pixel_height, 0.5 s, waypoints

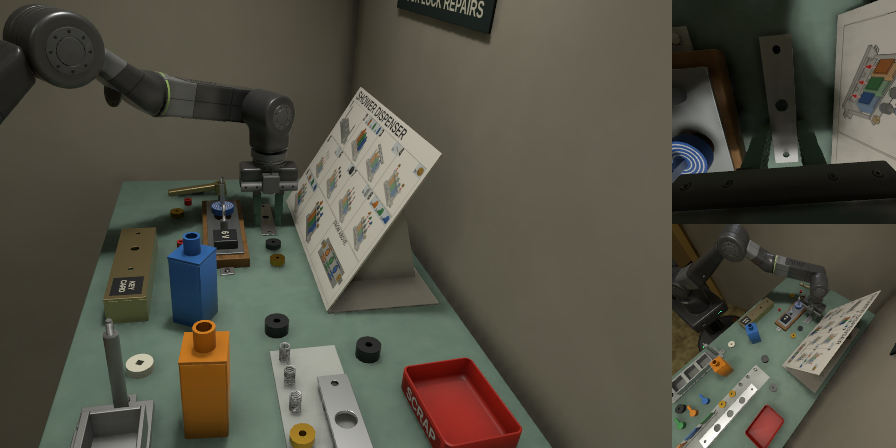R -105 485 962, 0 100 0, 97 0 23, 29. Camera 498, 3 45 89, 100 -8 0

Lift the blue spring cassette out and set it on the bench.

R266219013500500500514
